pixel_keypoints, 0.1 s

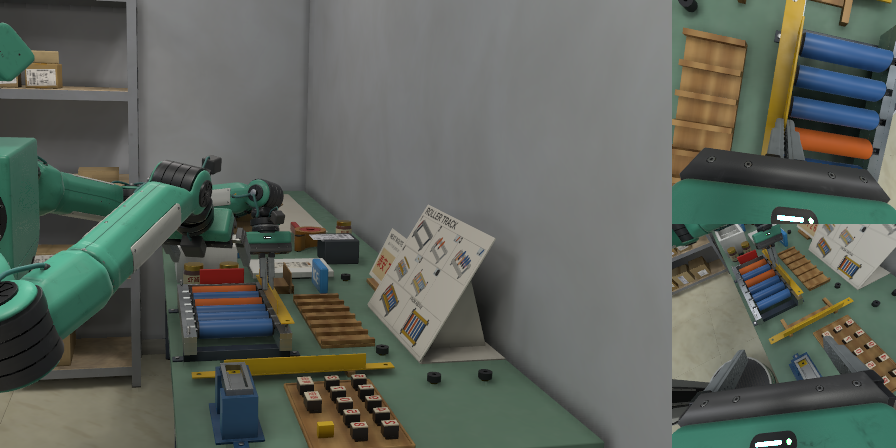R -209 53 1374, 8 51 86, 99 5 -12, 110. L -156 139 1886, 5 99 -15, -97 2 -22, 3. Base. Camera 600, 3 -98 -19

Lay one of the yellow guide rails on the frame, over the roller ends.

R358491500 L429517500427594501434594500 B500500500
